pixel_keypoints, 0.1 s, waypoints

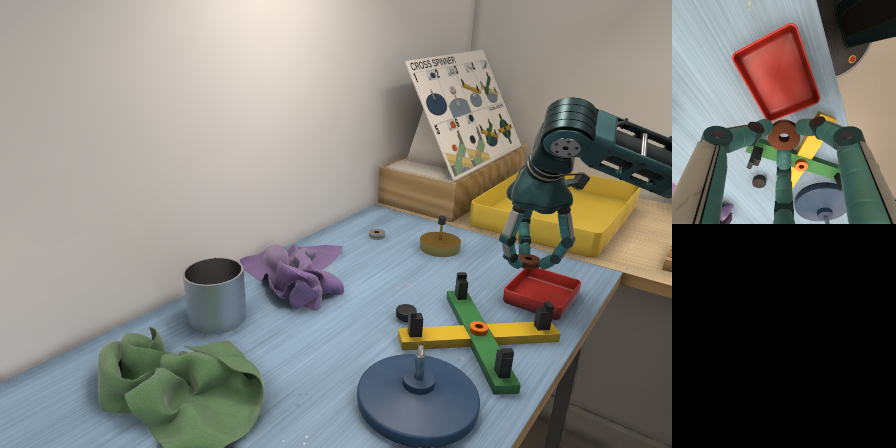R 322 55 860, 0 92 39, -6 39 -92, 32, tips 0 -24 152, 21 12 152, -22 13 152. Camera 487, 0 -92 -39

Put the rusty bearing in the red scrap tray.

R710467555697555544702569562t500509497i489495496m512494495
